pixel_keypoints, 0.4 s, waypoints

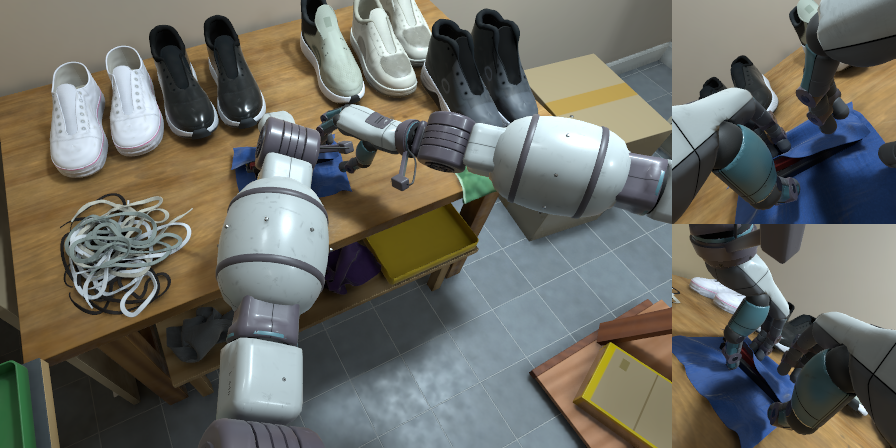R -1 -142 917, -42 30 86, -65 -76 -6, 40, tips 21 28 153, 30 88 155, 6 88 154. L -107 -130 936, -7 40 91, 33 87 -36, 38, tips 21 -29 153, 30 -87 155, 6 -87 155. Base. Camera 1495, 1 -56 -83

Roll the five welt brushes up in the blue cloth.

R527350500509412500488374500t500500500i500500500m500500500 L445354498450419501444391496t500494500i500506500m500506500
